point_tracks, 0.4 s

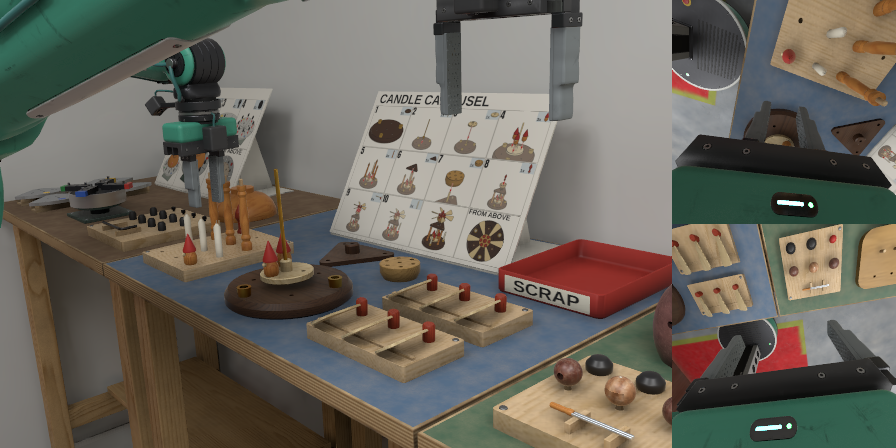R 147 -107 631, 5 97 24, 62 16 -77, 110. L -205 -43 1130, 4 97 24, 67 -21 72, 34. Base. Camera 362, -6 -97 -24
0: (501.3, -41.3, 0.602)
1: (446.5, 100.4, 0.681)
2: (564.9, 104.6, 0.581)
10: (198.8, 119.8, 1.101)
11: (218.8, 192.9, 1.149)
12: (191.5, 199.0, 1.111)
base: (0.000, 0.000, 0.000)

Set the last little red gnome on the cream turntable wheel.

0: (501.3, -41.7, 0.602)
1: (446.5, 100.1, 0.681)
2: (565.1, 104.1, 0.581)
10: (177.8, 132.2, 1.099)
11: (203.7, 204.7, 1.143)
12: (169.6, 206.5, 1.141)
